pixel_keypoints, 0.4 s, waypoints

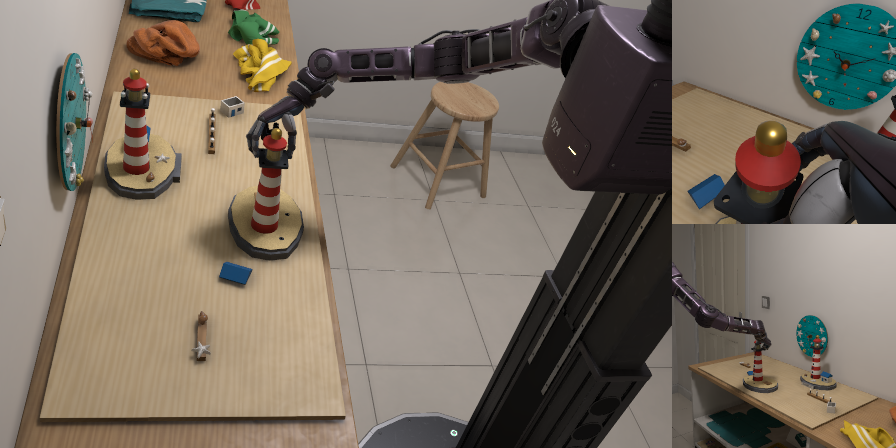R -127 -144 1403, -7 98 18, -97 -2 -23, 52, tips 14 8 105, 20 72 106, 5 72 105, -8 34 51, -17 33 46. Base. Camera 1032, 17 -75 -64

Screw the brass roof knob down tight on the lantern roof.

R437302498450393499422393499t500502500i500499500m500499500r500500499l500500499 B500500500
